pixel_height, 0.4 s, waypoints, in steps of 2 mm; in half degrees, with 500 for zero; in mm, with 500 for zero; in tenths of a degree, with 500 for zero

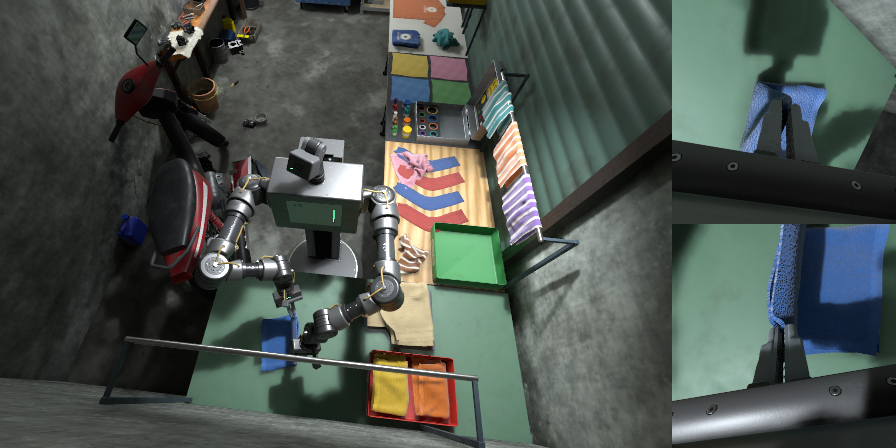R -156 1355 313, 15 85 -51, -93 -6 -36, 4. L -130 1355 138, -40 86 -31, -89 -44 -7, 7. Base. Camera 2278, 2 88 48, 100 -2 0

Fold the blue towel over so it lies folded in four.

R283313460506513488496 L286359460499500498501 B500500500
